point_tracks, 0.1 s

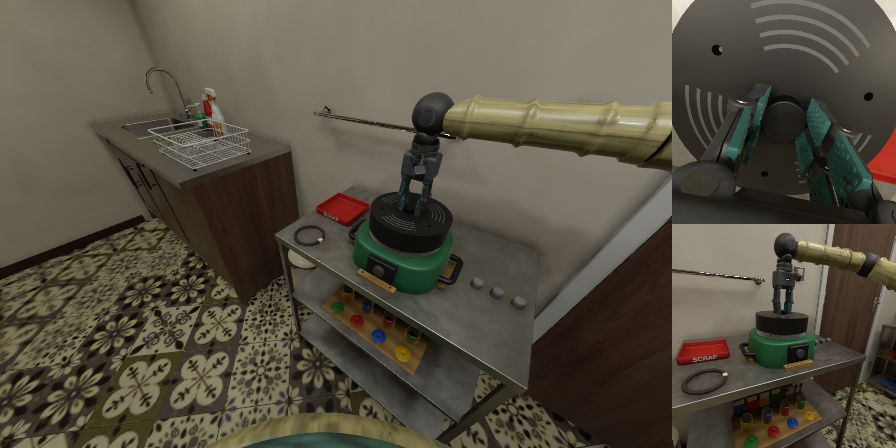R 213 -55 630, 0 80 59, -79 -37 49, 37. Camera 529, 0 -80 -60
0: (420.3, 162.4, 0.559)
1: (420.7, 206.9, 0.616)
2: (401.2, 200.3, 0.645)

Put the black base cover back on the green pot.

0: (419.7, 164.2, 0.562)
1: (413.8, 206.1, 0.628)
2: (406.6, 203.7, 0.639)
